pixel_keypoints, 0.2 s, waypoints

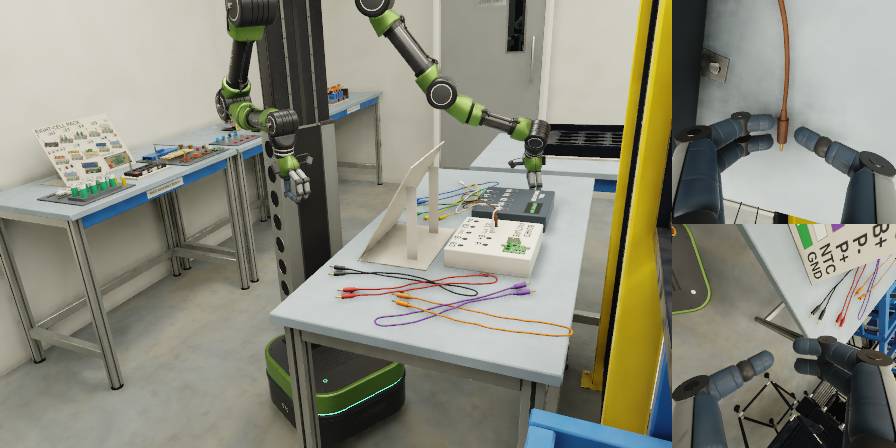R -104 -65 1566, 36 92 -13, 42 -28 -86, 18, tips 0 -19 130, 12 17 131, -12 17 131. L 703 -110 1900, 11 94 32, 14 -33 93, 19, tips 0 19 130, 12 -17 130, -12 -17 131. Base. Camera 1505, -7 -93 -36

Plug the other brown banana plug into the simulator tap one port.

R450410500461470503466461498t500500500i500500500m500500500 L694409502692454505695461500t500500500i500499500m500500500 B500500500
